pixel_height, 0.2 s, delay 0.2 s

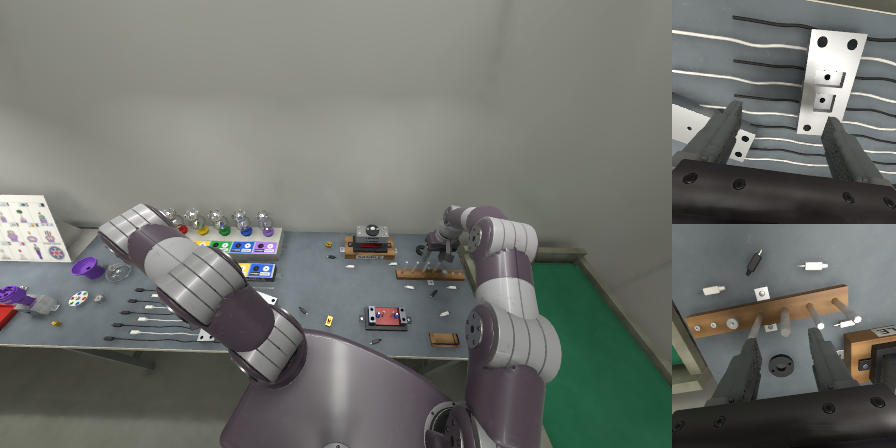R 364 721 455, 0 100 0, -100 0 4, 50. L -403 795 285, 1 100 1, -100 1 8, 84. Base. Camera 869, 0 76 65, 100 0 0

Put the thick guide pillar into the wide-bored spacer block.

R432256149 L203321061499487501500 B500500500
